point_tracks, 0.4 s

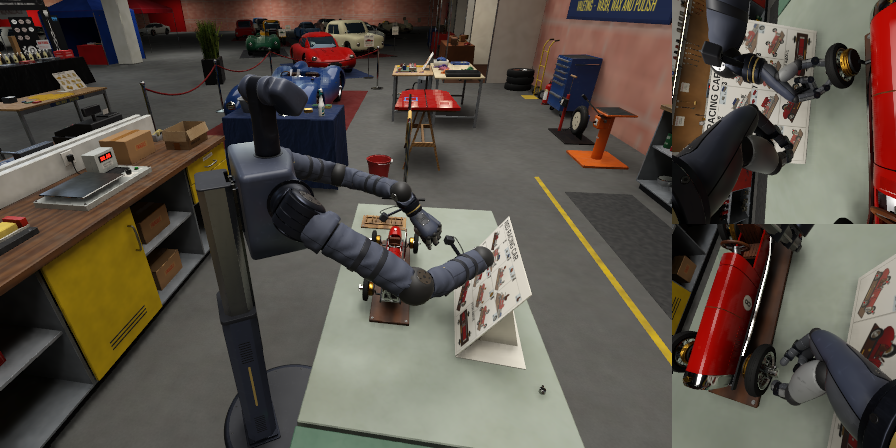R 302 229 1241, -71 70 11, 17 1 98, 14, tips 15 26 124, 15 67 125, 7 43 70, -10 40 65, -22 39 59. L 331 77 1322, 36 66 66, -50 -46 73, 0, tips 14 -39 123, 19 -50 125, 7 -44 68, -10 -41 60, -21 -41 55. Base. Camera 892, -3 -87 -49
0: (452.7, 267.3, 1.227)
1: (426.3, 293.0, 1.224)
2: (425.6, 291.3, 1.257)
3: (0.015, 0.026, 0.124)
4: (0.015, 0.067, 0.125)
5: (0.007, 0.043, 0.070)
6: (-0.010, 0.040, 0.065)
7: (-0.022, 0.039, 0.059)
10: (421.7, 222.4, 1.243)
11: (426.6, 243.4, 1.330)
12: (430.5, 246.3, 1.315)
13: (0.014, -0.039, 0.123)
14: (0.019, -0.050, 0.125)
15: (0.007, -0.044, 0.068)
16: (-0.010, -0.041, 0.060)
17: (-0.021, -0.041, 0.055)
base: (0.000, 0.000, 0.000)

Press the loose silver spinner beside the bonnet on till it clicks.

0: (456.8, 267.6, 1.225)
1: (430.5, 293.4, 1.222)
2: (429.7, 291.7, 1.255)
5: (0.006, 0.043, 0.074)
6: (-0.010, 0.040, 0.066)
7: (-0.021, 0.039, 0.060)
10: (421.7, 222.4, 1.243)
11: (426.6, 243.4, 1.330)
12: (430.5, 246.2, 1.315)
13: (0.015, -0.042, 0.122)
14: (0.018, -0.051, 0.125)
17: (-0.021, -0.041, 0.054)
